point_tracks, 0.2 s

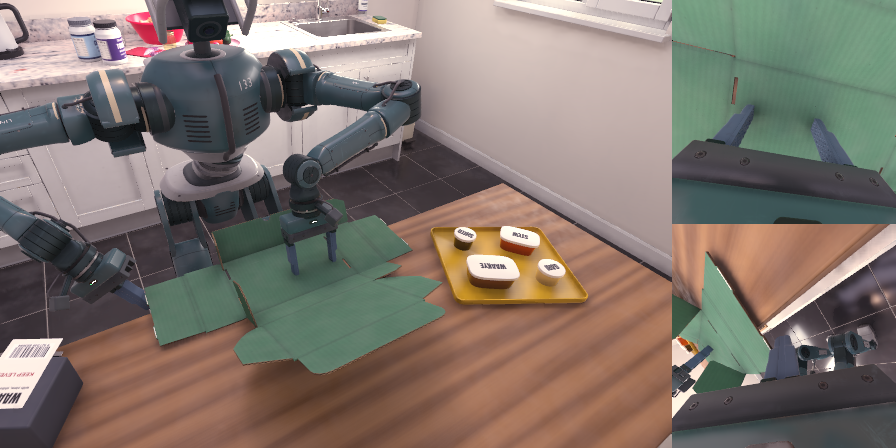R -381 157 808, 59 61 53, -81 51 30, 0. L -48 83 882, 9 90 43, -87 28 -41, 80. Base. Camera 1473, 3 -79 -61
0: (91.0, 268.0, 0.744)
1: (148.5, 299.0, 0.805)
2: (141.9, 303.5, 0.811)
10: (306.5, 211.1, 0.830)
11: (292.0, 268.4, 0.862)
12: (332.9, 253.8, 0.902)
base: (0.000, 0.000, 0.000)

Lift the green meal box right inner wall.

0: (92.2, 252.7, 0.721)
1: (151.9, 283.3, 0.787)
2: (144.8, 288.5, 0.792)
10: (306.0, 214.5, 0.835)
11: (291.7, 271.2, 0.868)
12: (332.6, 256.3, 0.908)
